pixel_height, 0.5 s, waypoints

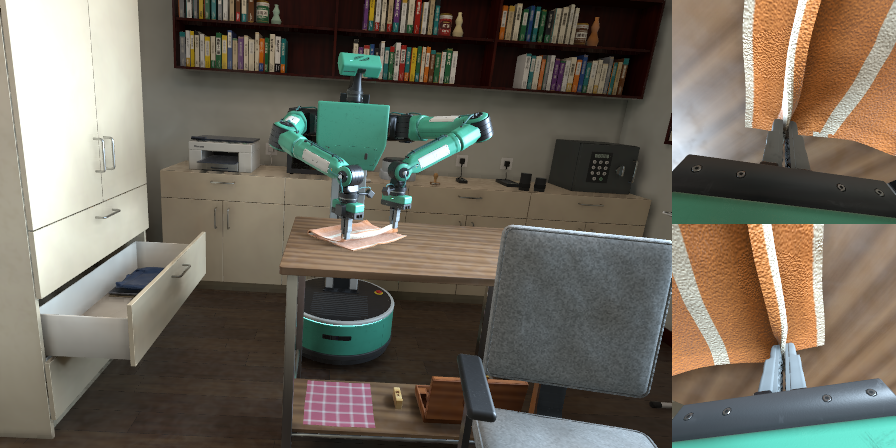R 60 430 1456, -1 100 0, 69 1 -72, 4. L 249 429 1636, -1 100 0, -70 0 71, 4. Base. Camera 909, 2 26 97, 100 -6 0

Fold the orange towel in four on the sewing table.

R347240463500500500501 L395229464500500500500 B500500500
